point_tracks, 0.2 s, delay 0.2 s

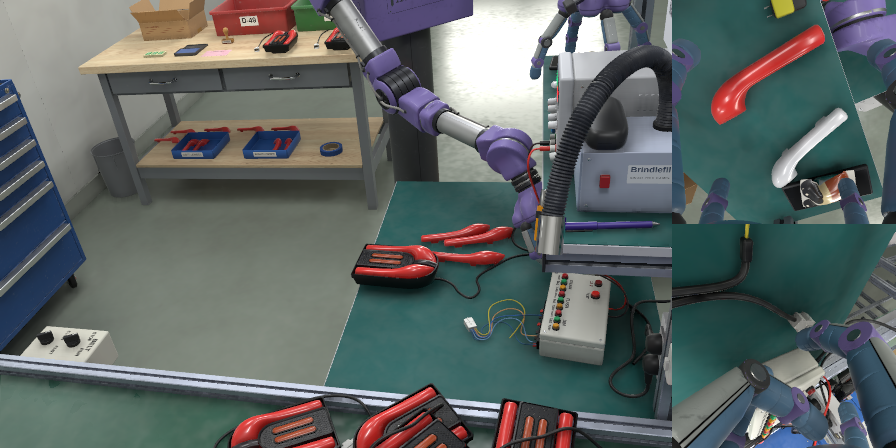R 504 77 1416, 48 88 -9, 23 -22 -95, 56, tips 0 34 122, 29 0 179, 0 110 179, -30 0 179. L 509 -322 1326, 14 84 53, -99 15 2, 195, tips 0 110 179, 110 0 179, 0 -110 179, -110 0 179. Camera 926, -13 -84 -53
0: (542.6, 210.2, 1.426)
1: (561.0, 262.1, 1.452)
2: (581.2, 256.1, 1.380)
3: (0.000, 0.034, 0.122)
4: (0.029, 0.000, 0.179)
5: (0.000, 0.110, 0.179)
6: (-0.030, 0.000, 0.179)
10: (593.7, 1.3, 1.262)
11: (535.9, 70.3, 1.328)
12: (643.1, 53.9, 1.324)
13: (0.000, 0.110, 0.179)
14: (0.110, 0.000, 0.179)
15: (0.000, -0.110, 0.179)
16: (-0.110, 0.000, 0.179)

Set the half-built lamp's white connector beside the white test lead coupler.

0: (561.4, 209.7, 1.419)
1: (582.3, 262.6, 1.435)
2: (605.3, 252.0, 1.366)
4: (0.030, -0.001, 0.179)
6: (-0.030, 0.000, 0.178)
10: (593.9, 1.3, 1.262)
11: (536.0, 70.2, 1.328)
12: (643.1, 53.9, 1.324)
